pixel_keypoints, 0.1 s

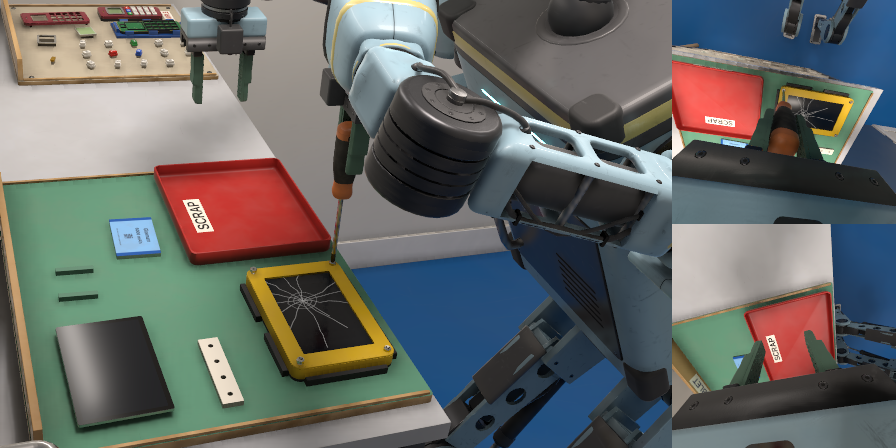R -167 -190 1324, -12 84 53, 93 -10 36, 56. L 17 -83 1138, -13 85 52, 31 53 -79, 29. Base. Camera 708, 13 -85 -52

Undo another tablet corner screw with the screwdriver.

R388184500359305500409301500 L525268502518407514506398489 B500500500
